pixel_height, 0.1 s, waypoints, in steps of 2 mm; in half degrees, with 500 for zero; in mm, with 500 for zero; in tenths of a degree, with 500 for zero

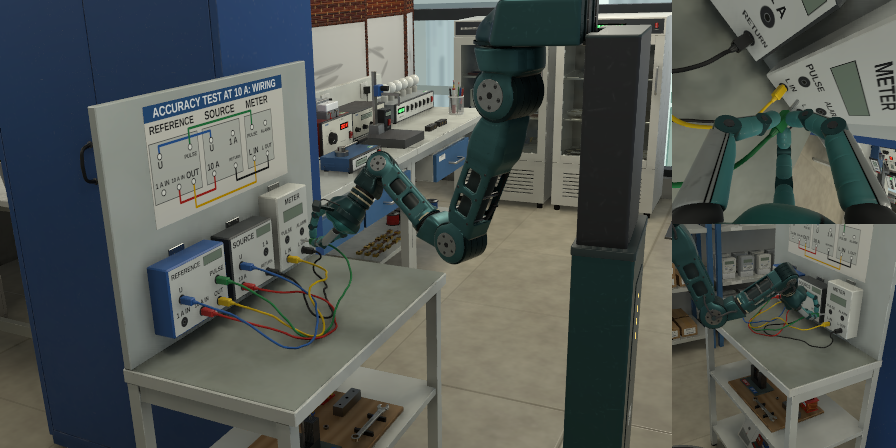R -73 602 1803, -63 64 44, 23 -39 89, 10, tips 0 -14 150, 10 6 151, -13 7 151. Base. Camera 1535, -1 30 95, 100 5 0

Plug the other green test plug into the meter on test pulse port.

R314238465500492502499t500522485i500500500m529483477 B500500500
